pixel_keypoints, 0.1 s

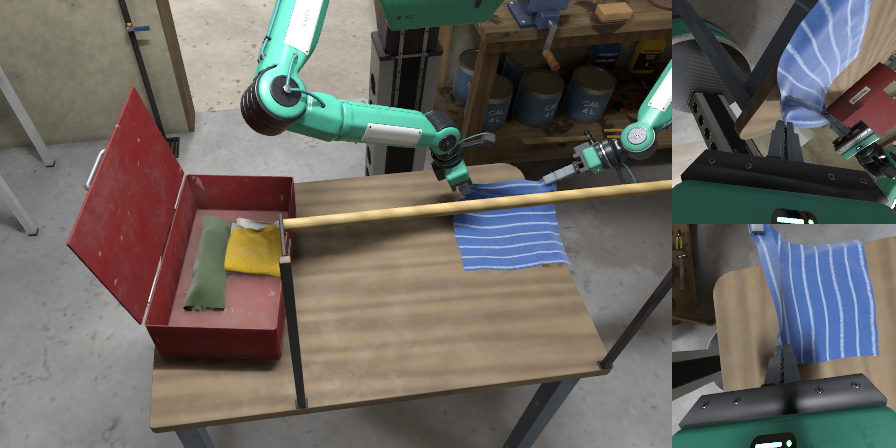R 303 -84 1380, 43 52 74, 14 77 -62, 2. L 517 -108 1421, -81 38 45, -50 -2 -87, 2. Base. Camera 1091, 0 -64 -77

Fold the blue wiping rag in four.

R613400489626437492629452489 L764398486713431485714431490 B500500500
